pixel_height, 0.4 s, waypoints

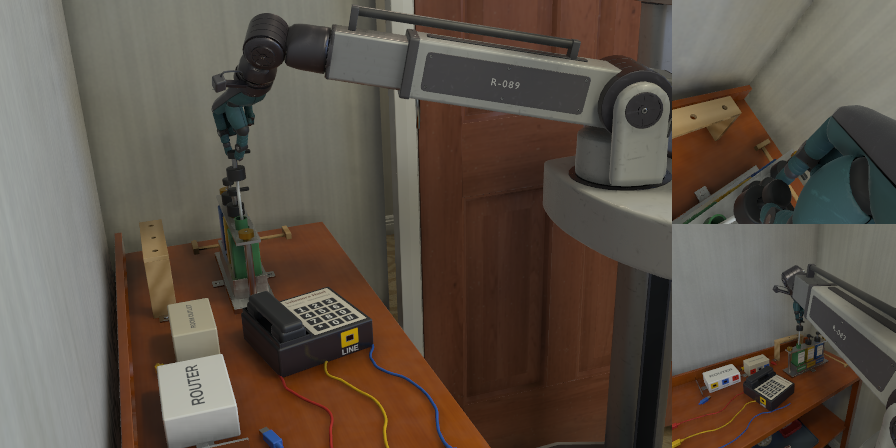R -205 381 1338, -1 100 2, -63 -2 78, 0, tips 15 35 122, 15 67 123, 7 32 70, -8 28 64, -17 31 56. Base. Camera 666, -2 37 93, 100 7 0

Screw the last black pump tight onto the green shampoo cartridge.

R237185220500500501499t501514495i502485497m500500500r500500499l500500500 B500500500
